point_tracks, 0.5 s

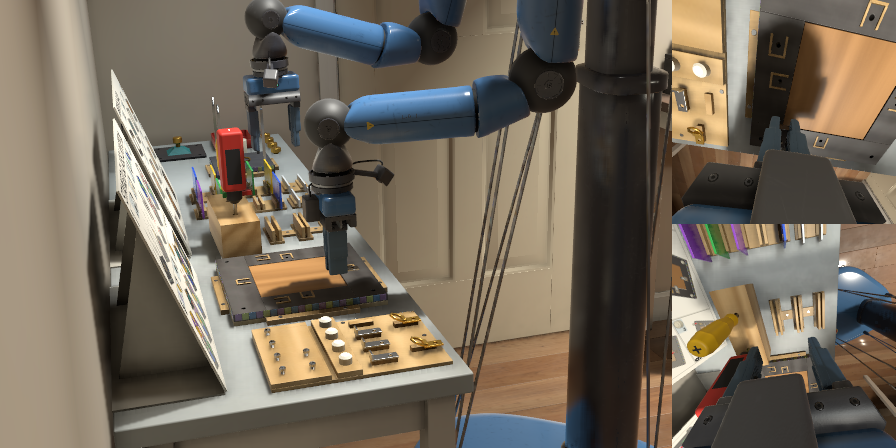R -112 -153 1685, 5 94 33, 96 -13 23, 64. L 1 63 1432, 5 95 31, -23 -30 93, 13. Base. Camera 585, -5 -94 -33
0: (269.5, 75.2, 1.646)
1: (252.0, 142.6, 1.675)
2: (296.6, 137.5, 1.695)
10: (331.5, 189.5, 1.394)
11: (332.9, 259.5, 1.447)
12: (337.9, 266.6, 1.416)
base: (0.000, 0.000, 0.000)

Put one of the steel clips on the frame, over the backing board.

0: (269.5, 75.2, 1.645)
1: (252.0, 142.7, 1.675)
2: (296.5, 137.5, 1.694)
10: (325.8, 187.4, 1.464)
11: (328.2, 255.2, 1.512)
12: (331.0, 259.4, 1.494)
